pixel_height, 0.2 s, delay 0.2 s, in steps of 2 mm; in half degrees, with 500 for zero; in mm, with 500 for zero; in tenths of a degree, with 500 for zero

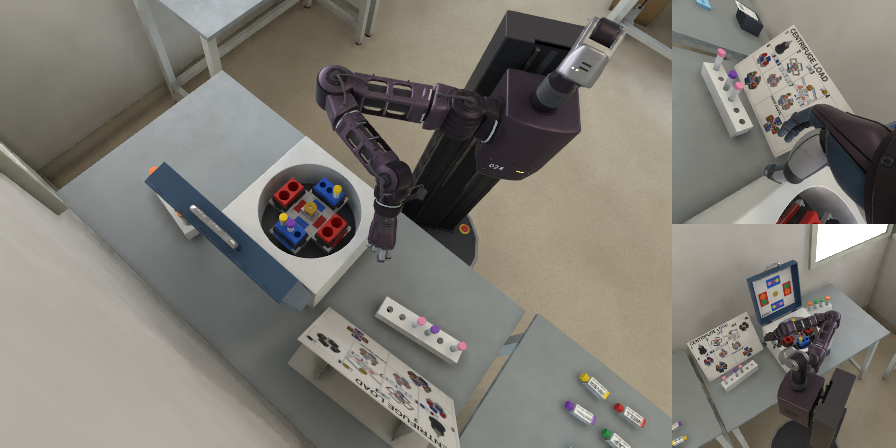R 207 960 344, -1 100 -2, -7 -2 -100, 41, tips 13 13 104, 20 66 105, 6 66 105, -8 34 55, -18 33 50. Base. Camera 1932, 9 92 38, 100 -10 0

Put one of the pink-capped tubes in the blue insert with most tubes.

R409280472501502499500t500499500i500500500m500500500r500500500l501500499 B500500500
